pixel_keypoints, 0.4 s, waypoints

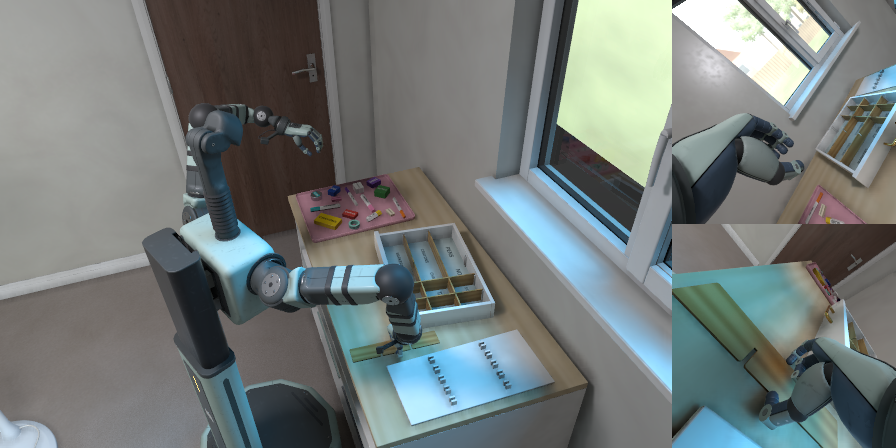R 179 373 1614, 8 79 61, -21 -58 79, 28, tips 13 11 91, 13 68 91, 5 36 59, -8 34 53. L -74 -243 1771, 50 76 42, -84 30 45, 20, tips 13 -23 105, 18 -56 106, 4 -56 105, -10 -56 102. Base. Camera 2025, -9 -79 -60

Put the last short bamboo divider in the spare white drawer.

R557637493559684497555671490t500503500i500495499m500500496r500500498 L458345500471394501483386499t500500500i500500500m500500500r500500500 B500500500
